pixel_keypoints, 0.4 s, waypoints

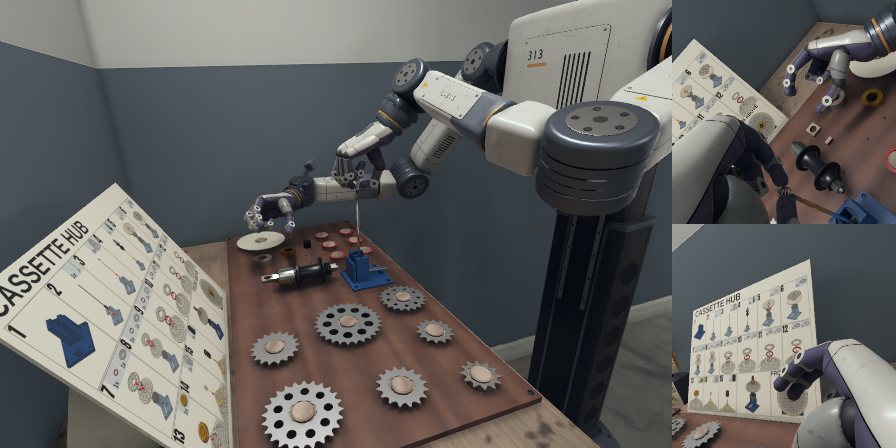R -138 8 781, 22 66 -72, -88 -18 -43, 50, tips 15 14 124, 24 79 126, 6 80 125, -10 40 66, -22 39 60. L 41 -65 700, 0 94 34, 100 1 -3, 2, tips 17 -33 106, 19 -56 107, 6 -43 72, -10 -40 64, -21 -39 57. Base. Camera 1210, -5 -94 -34

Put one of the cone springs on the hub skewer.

R433456500453508502421500498t500500500i500501500m500500500r500500500l500500500 L521418479524492534516492534t500500500i500500500m500500500r500500500l500500500 B500500500
